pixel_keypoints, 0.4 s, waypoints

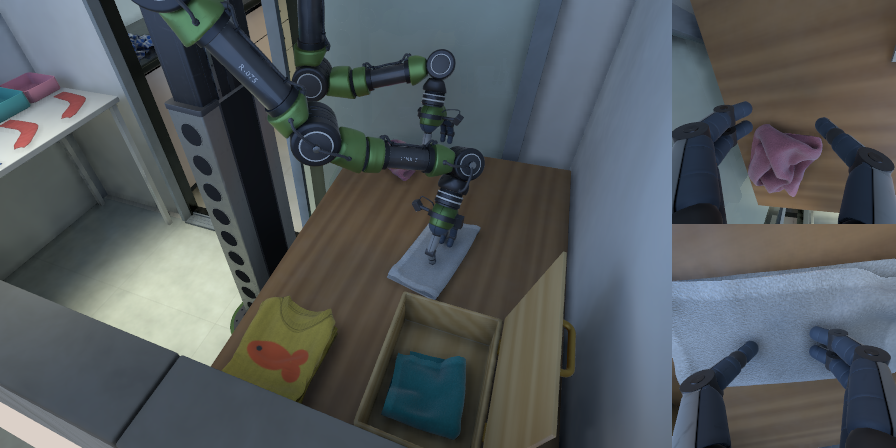R 262 65 1048, 8 71 70, 59 -60 54, 56, tips 0 -38 146, 12 36 147, -12 36 147. L 298 -221 1205, 31 62 72, -61 71 -35, 70, tips 0 44 145, 12 -43 147, -12 -43 147. Base. Camera 813, -7 -72 -69

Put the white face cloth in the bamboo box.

R606486502596548506606527497t500512497i500492499m500492499 L595336500592402499609370501t500501500i500499500m500500500 B500500500
